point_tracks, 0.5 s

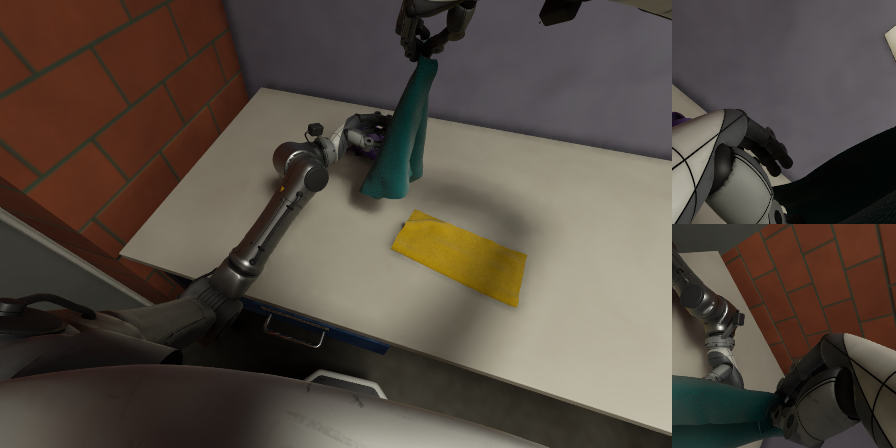R 139 -270 435, 12 10 99, -97 -20 13, 0, tips 19 49 131, 24 65 136, 6 62 135, -12 56 132. L 126 -204 638, 99 11 0, -9 82 -57, 49, tips 13 -18 134, 25 -83 136, 7 -83 135, -11 -84 131. Base. Head 12 55. Camera 1437, 0 -57 -82
0: (446.2, -26.5, 0.316)
1: (431.5, 49.7, 0.434)
2: (418.4, 48.2, 0.436)
3: (0.019, 0.049, 0.131)
4: (0.024, 0.065, 0.136)
5: (0.006, 0.062, 0.135)
6: (-0.012, 0.056, 0.132)
10: (338.2, 127.6, 0.638)
11: (391.0, 143.2, 0.618)
12: (390.3, 124.0, 0.658)
13: (0.013, -0.018, 0.134)
14: (0.025, -0.083, 0.136)
15: (0.007, -0.083, 0.135)
16: (-0.011, -0.084, 0.131)
base: (0.000, 0.000, 0.000)
head: (0.208, 0.961)

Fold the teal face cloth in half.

0: (446.1, -26.5, 0.316)
1: (431.5, 49.8, 0.434)
2: (418.4, 48.3, 0.436)
3: (0.020, 0.072, 0.119)
4: (0.022, 0.043, 0.127)
5: (0.006, 0.052, 0.130)
10: (340.6, 127.7, 0.639)
11: (393.5, 143.2, 0.619)
12: (392.7, 124.0, 0.658)
14: (0.025, -0.082, 0.136)
head: (0.206, 0.961)
